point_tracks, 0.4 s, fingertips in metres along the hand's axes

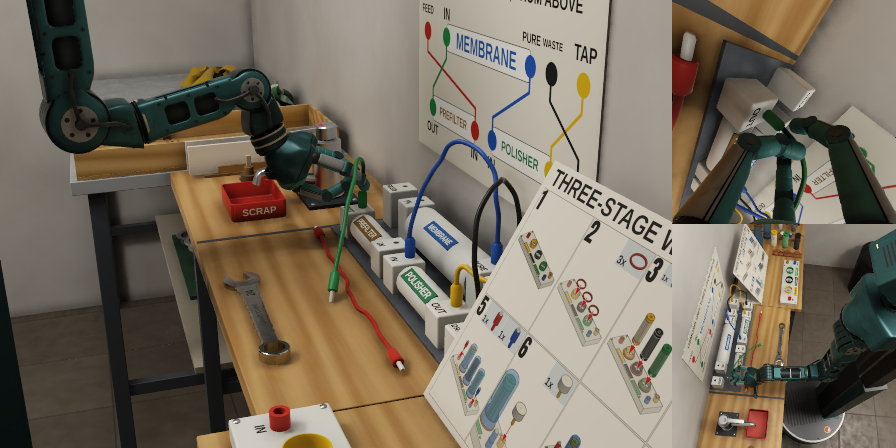R 35 -62 1467, 89 37 27, 42 -89 -17, 16, tips 0 17 129, 14 8 153, -13 8 152. Base. Camera 538, -3 -94 -34
0: (290.5, 157.3, 1.434)
1: (351.7, 195.3, 1.470)
2: (360.9, 175.8, 1.463)
3 thumb: (0.000, 0.017, 0.129)
4 index: (0.014, 0.008, 0.153)
5 middle: (-0.013, 0.008, 0.152)
base: (0.000, 0.000, 0.000)

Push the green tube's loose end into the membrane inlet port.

0: (274.5, 148.7, 1.424)
1: (336.7, 186.7, 1.460)
2: (345.8, 166.8, 1.454)
